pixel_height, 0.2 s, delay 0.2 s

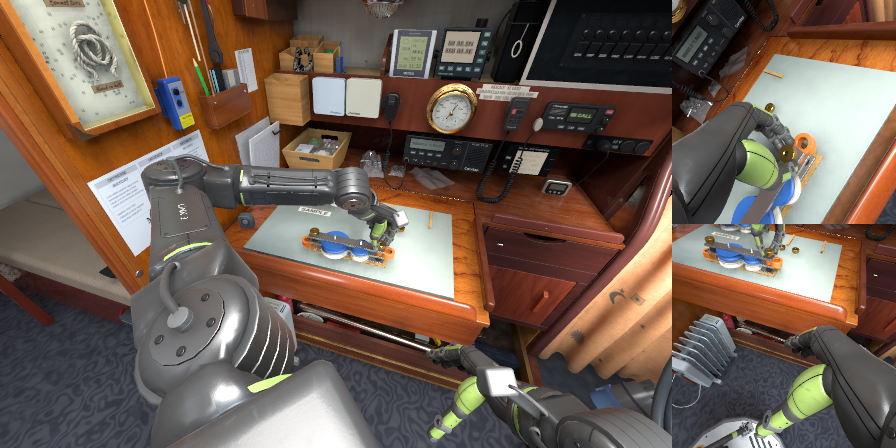R 155 464 165, -51 86 5, 29 12 95, 96, tips 15 -12 123, 21 106 124, 4 106 125, -13 107 122, -28 104 102. L 112 455 493, -1 100 0, -70 -1 -71, 17, tips 15 -32 124, 24 -63 125, 6 -65 125, -9 -40 59, -21 -40 54. Base. Head 59 38. Camera 527, 0 62 78, 100 0 0

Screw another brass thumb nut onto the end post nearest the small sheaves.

R434389063 L380242072500568499485t500489496i499506498m500506497r499499497l500499497 B500500500
